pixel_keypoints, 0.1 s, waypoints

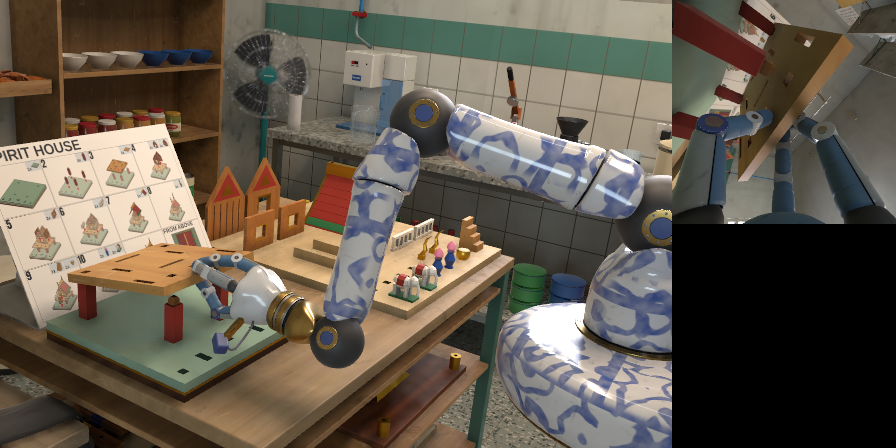R -201 65 1109, -81 -37 46, 19 -90 -39, 5, tips 0 -22 142, 5 1 146, -5 1 146. Base. Camera 555, 8 -95 -30

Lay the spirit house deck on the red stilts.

R427619501365590505370546496t500519491i465482466m535482465 B500499500
